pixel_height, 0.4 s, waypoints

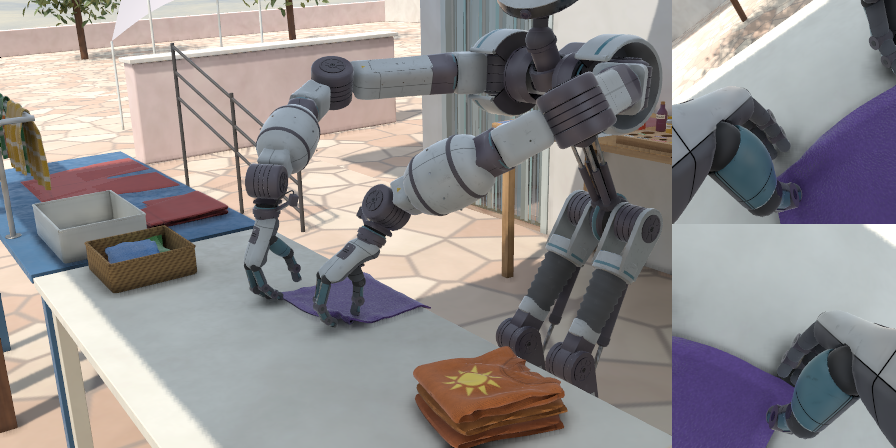R -158 709 1797, 46 87 19, -74 50 -45, 40, tips 22 28 153, 30 88 154, 6 89 154. L -24 715 1629, 1 100 5, 86 -3 51, 44, tips 21 -26 153, 29 -90 155, 6 -90 154. Base. Camera 747, -2 30 95, 100 5 0

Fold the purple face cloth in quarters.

R284281043499500503509t500495500i500505500m500505500 L341309038499500500507t500504500i500496500m500495500 B500500500
